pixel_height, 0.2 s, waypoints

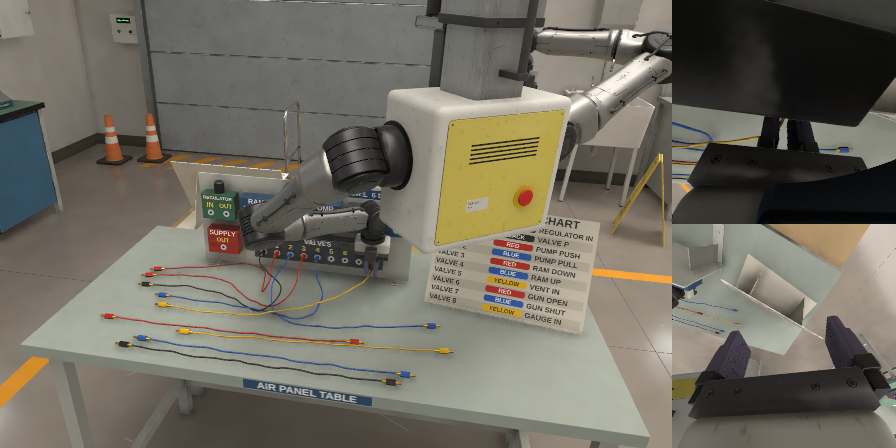R 500 303 1432, 0 100 0, 91 0 42, 94. L 121 746 1285, 2 100 10, 98 0 -18, 13. Base. Camera 828, 1 43 90, 100 -3 0

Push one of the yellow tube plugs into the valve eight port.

R511106525 L370266084508500499487 B500500500
